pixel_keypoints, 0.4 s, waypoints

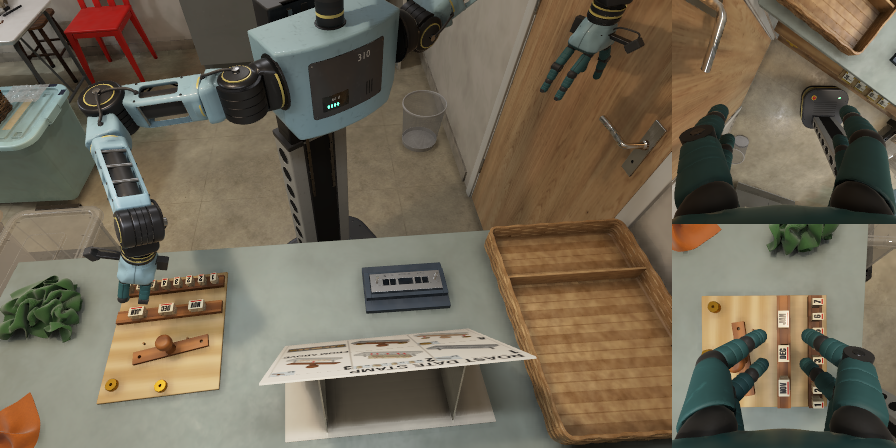R -423 134 821, -38 59 71, -11 -79 60, 35, tips 19 -25 131, 19 26 131, -19 26 131, -19 -26 131. L 529 -322 862, 4 60 80, -84 46 -30, 112, tips 19 66 131, 19 -66 131, -19 -66 131, -19 66 131. Base. Camera 863, -5 -60 -80

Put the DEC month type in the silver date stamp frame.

R317573566313630558318593561t500499501i500501500m500501500r500499501 L760204500 B500500500
